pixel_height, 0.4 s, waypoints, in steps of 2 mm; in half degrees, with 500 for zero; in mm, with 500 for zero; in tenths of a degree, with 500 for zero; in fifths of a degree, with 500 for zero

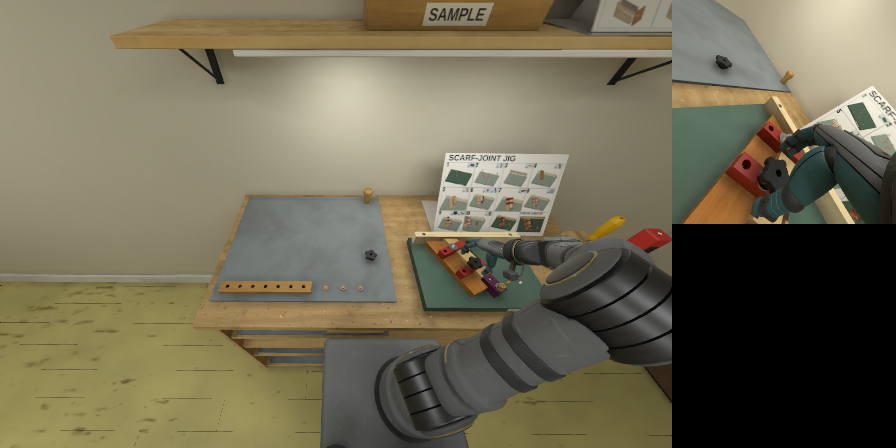R 417 578 361, -1 100 1, -36 -1 93, 65, tips 13 0 105, 20 78 105, 5 78 106. Base. Head 0 49. Camera 1544, 0 75 66, 100 0 0

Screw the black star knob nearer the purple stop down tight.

R474261483498500499497t499504500i500498500m500497500 B500500500
